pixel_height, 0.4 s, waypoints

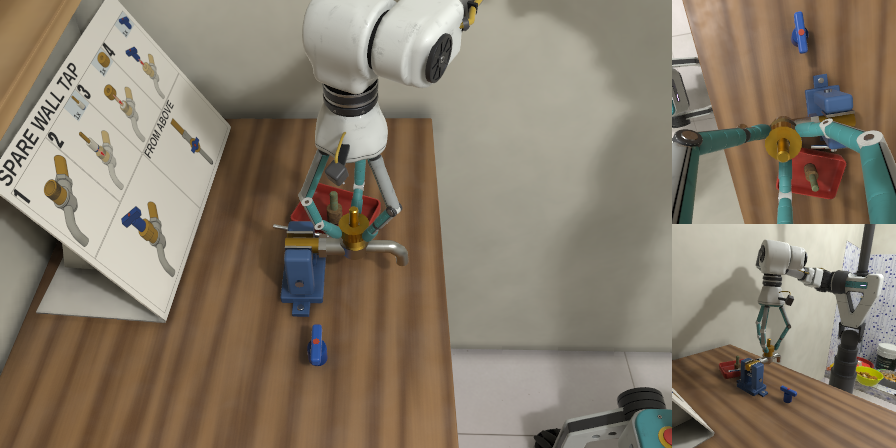R -2 653 586, 0 100 0, -75 0 67, 32, tips 0 -23 198, 19 9 199, -19 13 199. Base. Camera 777, -3 74 67, 100 4 0

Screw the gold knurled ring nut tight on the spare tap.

R354223125500513500502t500535486i452481476m534462478
